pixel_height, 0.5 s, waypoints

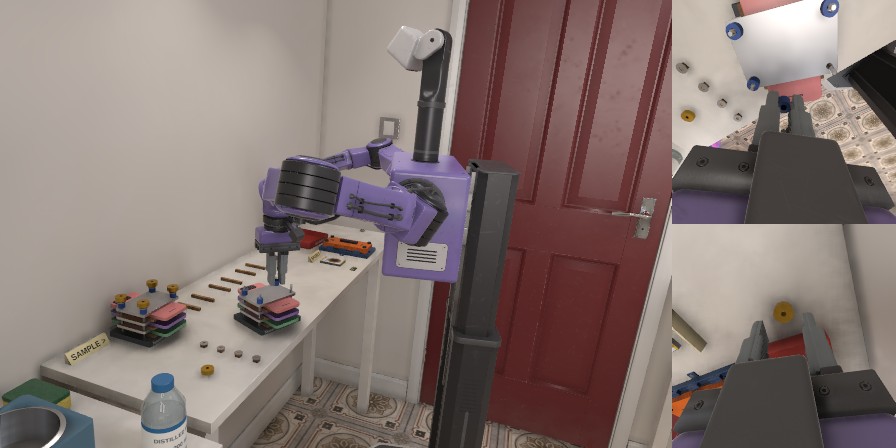R -149 512 1663, 0 100 0, -81 -1 59, 40. L -113 435 1062, 0 100 -1, 92 0 40, 14. Base. Camera 566, 2 27 96, 100 -6 0

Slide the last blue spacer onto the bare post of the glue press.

R284234054 L290270129501500500495 B500500500
